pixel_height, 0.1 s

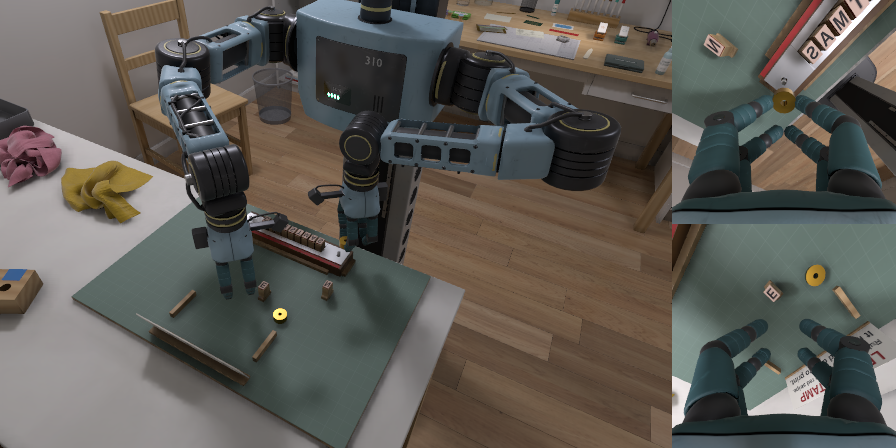R -147 572 496, 0 100 1, 29 1 -96, 32, tips 19 -24 131, 19 24 131, -19 24 131, -19 -24 131. L 59 582 615, 0 100 0, -21 0 98, 19, tips 19 18 131, 19 -18 131, -19 -8 128, -19 8 128. Base. Camera 659, 2 66 75, 100 -4 0

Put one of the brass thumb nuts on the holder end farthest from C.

R236278087500500500501t500500500i500500500m500500500r500500500 L351240071499500501485t500496499i500506498m500498501r500502501 B500500500
